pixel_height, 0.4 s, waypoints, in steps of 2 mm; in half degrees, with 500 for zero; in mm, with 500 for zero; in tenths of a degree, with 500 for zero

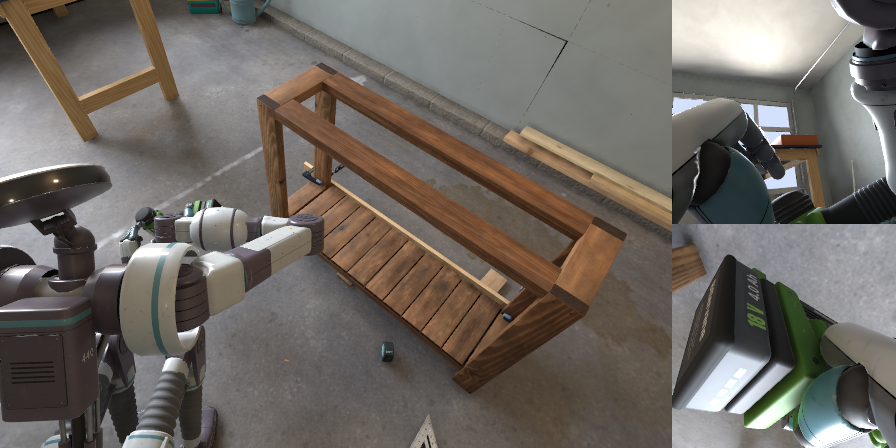R -488 1155 923, -11 8 99, -4 100 -8, 0, tips 20 69 147, 30 78 154, 7 78 154. L -618 1168 786, 6 36 93, 36 86 -35, 35, tips 21 -20 153, 22 -96 155, 9 -55 93. Base. Camera 1585, 5 80 59, 100 -6 0

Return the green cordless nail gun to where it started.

R191204213472538503500t505512494i499483495m499490497 L122231198516502500499t500500500i500500500m500500499 B500500500
